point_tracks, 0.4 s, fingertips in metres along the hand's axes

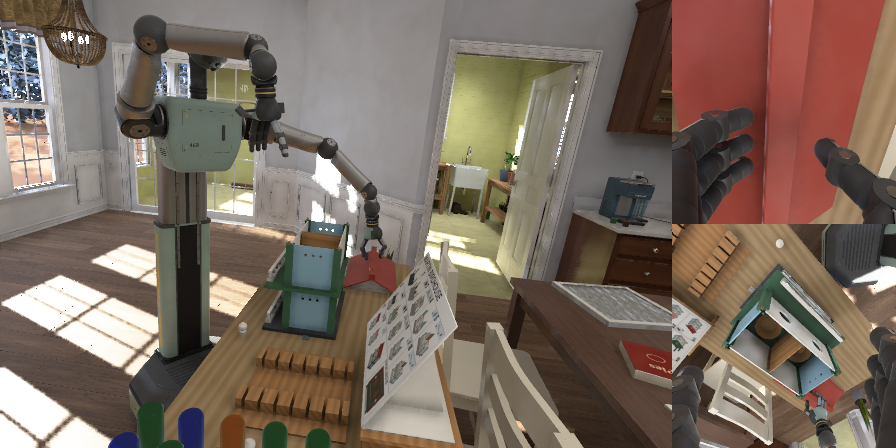R -198 -228 1126, 3 93 37, -67 -25 70, 126, tips 0 -75 145, 23 74 147, 0 74 147, -23 74 147. L 181 150 1786, 6 97 25, 99 -2 -14, 48, tips 0 34 145, 23 -32 147, 0 -32 147, -23 -32 147. Base. Camera 709, 9 -96 -27
0: (265.9, 106.6, 1.082)
1: (283.5, 150.7, 1.075)
2: (257.1, 145.3, 1.177)
3 thumb: (0.000, -0.075, 0.145)
4 index: (0.023, 0.074, 0.147)
5 middle: (0.000, 0.074, 0.147)
6 ring: (-0.023, 0.074, 0.147)
10: (371.7, 230.3, 1.756)
11: (379.6, 254.2, 1.781)
12: (365.4, 254.3, 1.790)
13 thumb: (0.000, 0.034, 0.145)
14 index: (0.023, -0.032, 0.147)
15 middle: (0.000, -0.032, 0.147)
16 ring: (-0.023, -0.032, 0.147)
base: (0.000, 0.000, 0.000)

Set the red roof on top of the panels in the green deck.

0: (266.1, 106.6, 1.082)
1: (283.6, 150.8, 1.075)
2: (257.3, 145.3, 1.177)
3 thumb: (0.000, -0.076, 0.145)
10: (370.8, 235.6, 1.764)
11: (378.8, 259.3, 1.789)
12: (364.7, 259.5, 1.798)
